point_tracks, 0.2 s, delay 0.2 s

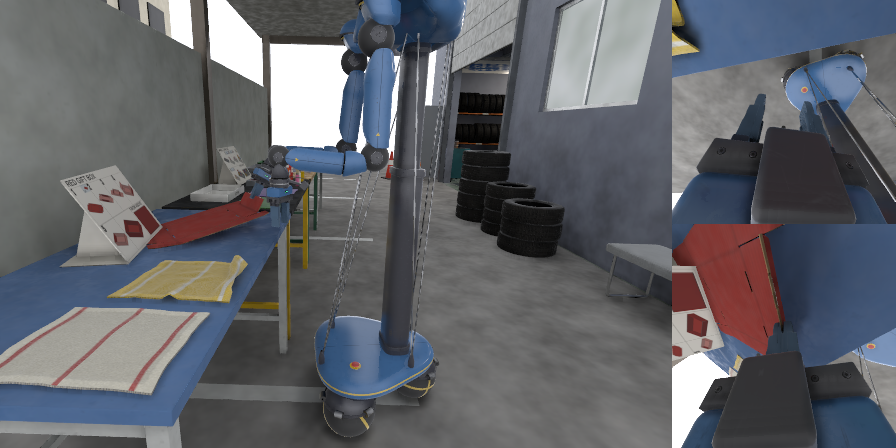R -372 -124 1618, -44 89 -6, 68 38 63, 2. L -194 -9 1250, -2 97 25, 37 -23 90, 50. Base. Camera 1232, 3 -97 -26
0: (264.8, 172.2, 1.626)
1: (250.7, 194.6, 1.611)
2: (254.8, 196.7, 1.625)
10: (278.8, 186.4, 1.220)
11: (284.4, 218.3, 1.282)
12: (274.1, 222.7, 1.218)
base: (0.000, 0.000, 0.000)

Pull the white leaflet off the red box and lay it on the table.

0: (250.3, 149.9, 1.562)
1: (241.6, 176.1, 1.567)
2: (245.8, 177.2, 1.579)
10: (279.1, 186.2, 1.220)
11: (284.6, 218.2, 1.282)
12: (274.3, 222.6, 1.218)
